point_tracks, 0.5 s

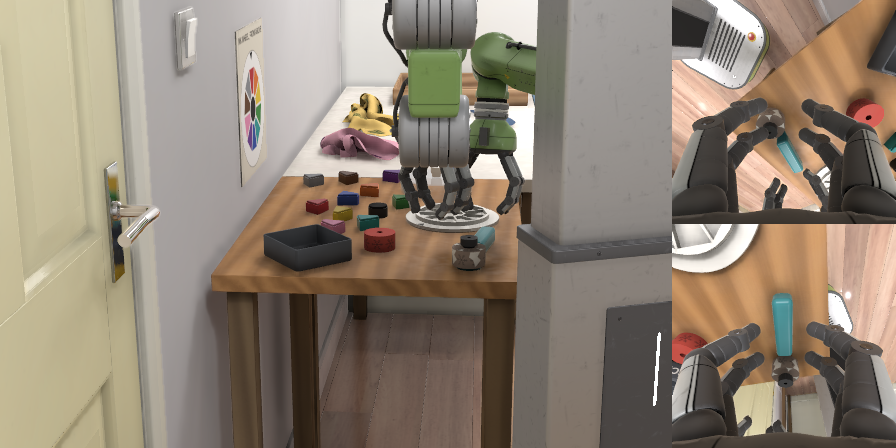R 261 -33 1956, -5 100 8, 94 8 -34, 48, tips 18 -32 146, 18 32 147, -18 32 146, -18 -32 146. L 161 -30 1817, 2 96 28, -70 -19 69, 36, tips 18 26 147, 18 -26 147, -18 -26 147, -18 26 147. Base. Camera 591, -2 -96 -28
0: (488.7, 135.1, 1.946)
1: (465.2, 202.5, 1.967)
2: (503.5, 205.3, 1.944)
3: (0.018, -0.032, 0.146)
4: (0.018, 0.032, 0.147)
5: (-0.018, 0.032, 0.146)
6: (-0.018, -0.032, 0.146)
10: (434.8, 131.9, 1.784)
11: (421.4, 201.7, 1.836)
12: (447.4, 207.6, 1.798)
13: (0.018, 0.026, 0.147)
14: (0.018, -0.026, 0.147)
15: (-0.018, -0.026, 0.147)
16: (-0.018, 0.026, 0.147)
base: (0.000, 0.000, 0.000)

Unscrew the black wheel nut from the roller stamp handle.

0: (488.6, 135.0, 1.945)
1: (465.2, 202.5, 1.967)
2: (503.4, 205.3, 1.944)
3: (0.018, -0.033, 0.147)
5: (-0.018, 0.032, 0.147)
6: (-0.018, -0.032, 0.147)
10: (460.5, 140.6, 1.805)
11: (460.6, 207.8, 1.865)
12: (458.2, 216.9, 1.812)
